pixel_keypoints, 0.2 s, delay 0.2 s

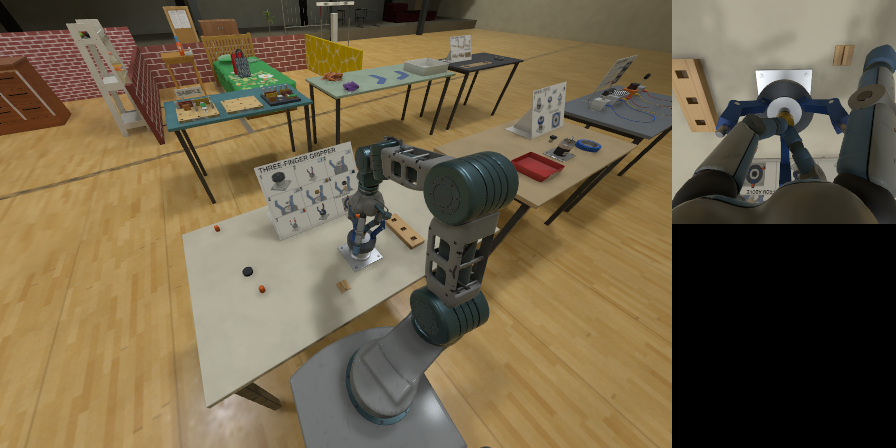R 94 9 773, 0 69 73, -96 -20 19, 0, tips 0 -6 158, 121 0 141, 0 9 158, -120 0 141. Base. Head -24 47. Camera 721, 0 -69 -73

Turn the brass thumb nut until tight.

R529465505527507499524501511t500502499i500500499m500497499r500500499 B500500500
